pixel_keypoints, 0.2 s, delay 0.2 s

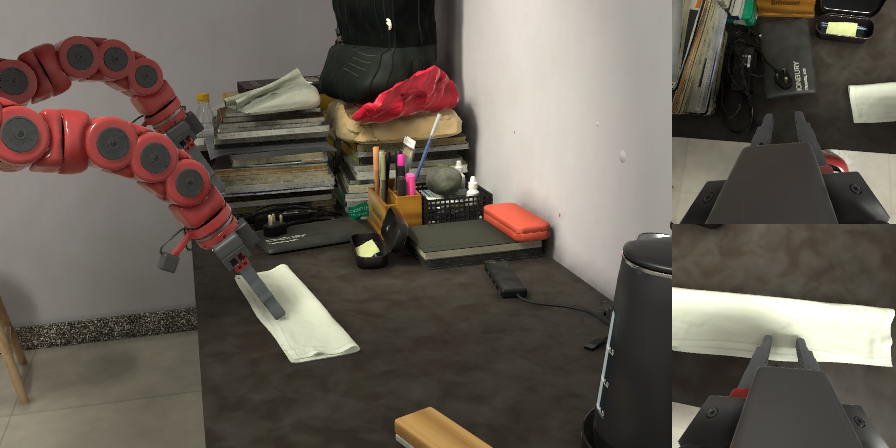R -94 120 1233, 52 76 39, 32 25 -91, 35. L -218 -73 1520, 51 76 39, 33 25 -91, 31. Camera 474, -5 -96 -28

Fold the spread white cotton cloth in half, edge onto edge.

R390529502431613499440629505 L342360500
